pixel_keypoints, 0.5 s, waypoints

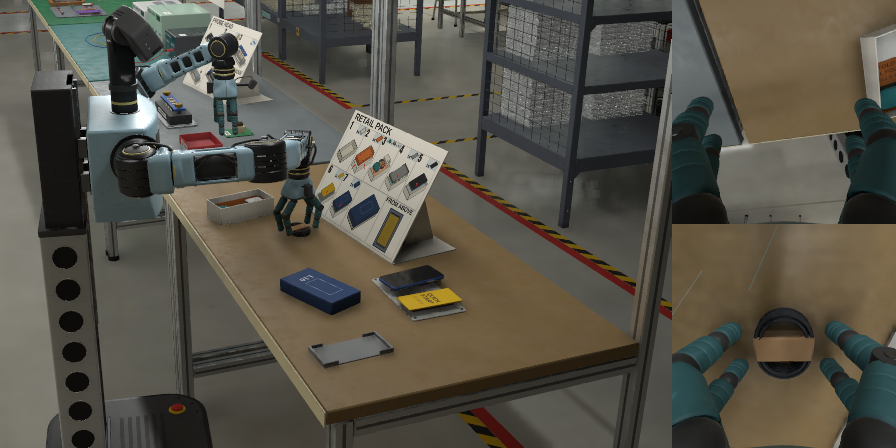R -97 2 2484, -1 92 38, 79 -23 57, 67, tips 19 -42 131, 19 42 131, -19 41 131, -19 -41 131. L -312 -283 2711, -1 93 38, 22 37 -90, 112, tips 19 66 131, 19 -66 131, -19 -66 131, -19 66 131. Base. Camera 962, 1 -93 -38

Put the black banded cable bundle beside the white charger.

R461436500452504503472496498t500512500i500489500m500488500r500512500 L388288500 B500500500
